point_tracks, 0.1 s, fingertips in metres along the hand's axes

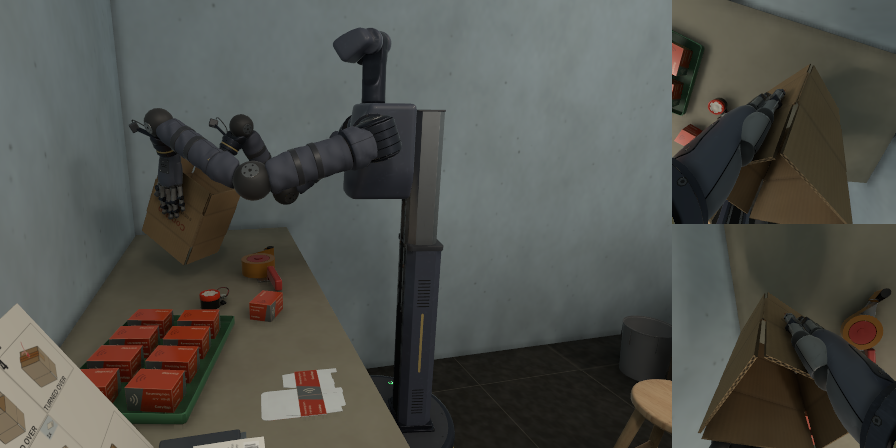R -421 -122 1334, -60 57 -56, -3 68 73, 29, tips 54 104 74, 27 143 97, 4 153 102, -18 146 97, -40 123 84. L -446 -118 1314, 29 25 92, 31 -94 16, 29, tips 56 -104 74, 27 -144 97, 4 -153 103, -18 -145 97, -40 -123 85. Base. Camera 1320, 1 -97 -25
0: (224.2, 162.2, 1.401)
1: (192.9, 175.9, 1.316)
2: (196.1, 188.2, 1.352)
3 thumb: (0.054, 0.104, 0.074)
4 index: (0.027, 0.143, 0.097)
5 middle: (0.004, 0.153, 0.102)
6 ring: (-0.018, 0.146, 0.097)
7 little: (-0.040, 0.123, 0.084)
10: (157.4, 168.3, 1.203)
11: (187.1, 175.5, 1.318)
12: (180.9, 190.9, 1.310)
13 thumb: (0.056, -0.104, 0.074)
14 index: (0.027, -0.144, 0.097)
15 middle: (0.004, -0.153, 0.103)
16 ring: (-0.018, -0.145, 0.097)
17 little: (-0.040, -0.123, 0.085)
base: (0.000, 0.000, 0.000)

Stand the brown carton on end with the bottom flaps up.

0: (221.4, 167.1, 1.375)
1: (189.4, 182.0, 1.292)
2: (194.8, 194.9, 1.324)
3 thumb: (0.055, 0.104, 0.075)
5 middle: (0.004, 0.151, 0.105)
6 ring: (-0.018, 0.141, 0.102)
7 little: (-0.040, 0.119, 0.089)
10: (153.1, 175.8, 1.194)
11: (186.5, 181.7, 1.304)
12: (182.2, 198.0, 1.295)
13 thumb: (0.056, -0.104, 0.075)
14 index: (0.027, -0.143, 0.096)
15 middle: (0.004, -0.154, 0.102)
16 ring: (-0.018, -0.141, 0.102)
17 little: (-0.040, -0.118, 0.090)
base: (0.000, 0.000, 0.001)
